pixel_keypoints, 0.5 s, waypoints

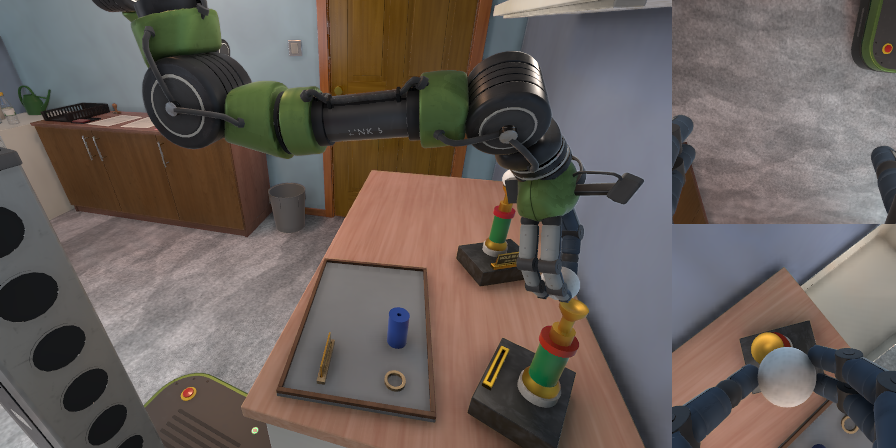R 279 68 422, 27 94 21, -76 34 -55, 35, tips 0 -26 145, 12 26 146, -12 27 146. L -421 -338 1162, 2 87 50, -44 46 -77, 126, tips 0 75 145, 12 -74 147, -12 -74 147. Base. Camera 535, -2 -86 -50

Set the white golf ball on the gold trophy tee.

R726452501749578487739600503t500511497i500492498m500491498 L369296500361359500391345500 B500500500
